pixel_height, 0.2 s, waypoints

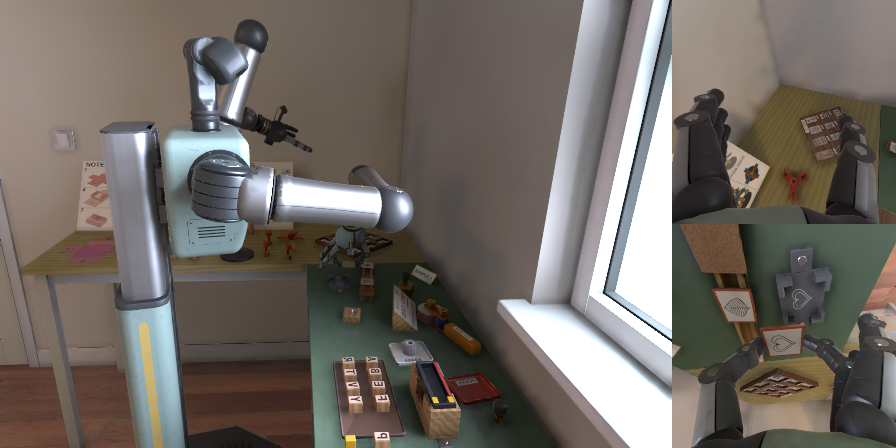R 51 554 1302, -3 94 34, -100 -2 -3, 40, tips 0 -30 145, 23 86 141, 0 28 147, -23 86 141. L -133 235 1701, 75 40 52, 47 23 -85, 126, tips 0 76 145, 23 -74 147, 0 -74 147, -23 -74 147. Base. Camera 627, 1 31 95, 100 -2 0

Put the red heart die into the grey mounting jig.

R341266065500495501485t500509498i500494503m500487497r500494503 L299141392500500500500 B500500500
